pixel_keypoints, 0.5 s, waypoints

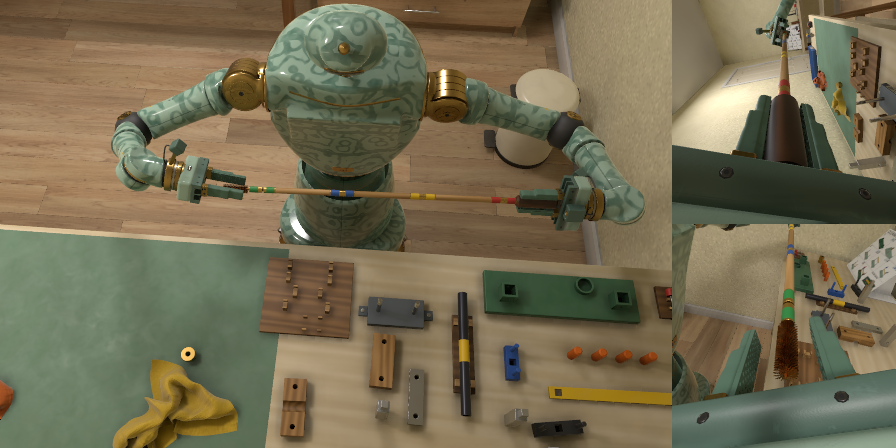R -209 -79 1221, 97 17 17, 4 59 -80, 46. L 397 -47 1196, -100 -5 3, -2 79 62, 25. Base. Camera 1295, 0 -46 -89

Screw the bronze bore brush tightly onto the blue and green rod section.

R347435512405445505401443495 L743469501685464496687467503
